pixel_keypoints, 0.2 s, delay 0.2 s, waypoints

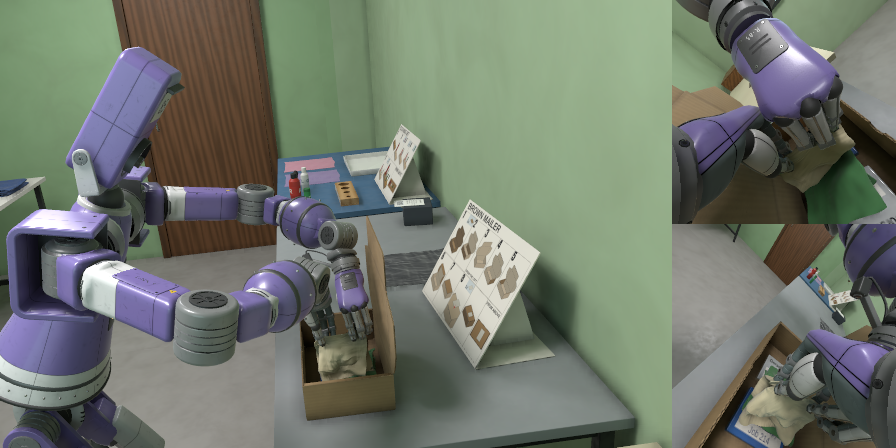R -34 250 1316, 23 91 34, -9 -33 94, 0, tips 14 37 125, 22 49 125, 3 50 126, -13 48 122. L 44 242 1321, 23 92 32, -9 -30 95, 0, tips 14 -36 125, 22 -51 126, 4 -52 126, -12 -47 122. Base. Camera 779, -9 -94 -33

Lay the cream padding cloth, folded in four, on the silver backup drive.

R472609530484680530484673529t505535483i496480489m502489494r500499500 L507601530518668527518672532t504465483i497520490m501510494r500499500 B500500500
